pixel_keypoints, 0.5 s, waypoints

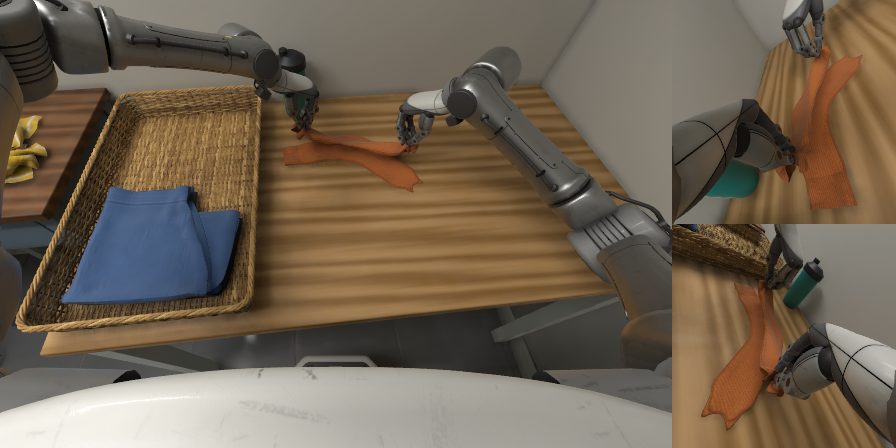R 182 -206 715, 0 52 85, -73 -58 35, 0, tips 18 46 132, 25 61 135, 6 60 135, -11 56 131. L -81 -261 751, 0 52 85, -89 39 -24, 0, tips 17 -41 136, 24 -55 136, 7 -54 136, -11 -52 131. Base. Head 0 58. Camera 1362, 0 -52 -85

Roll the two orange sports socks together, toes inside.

R580335510571398509565393509t500510496i499492497m500497499r500500500 L461305515463368513470364513t503478492i497513495m499507497r500500500 B500500500
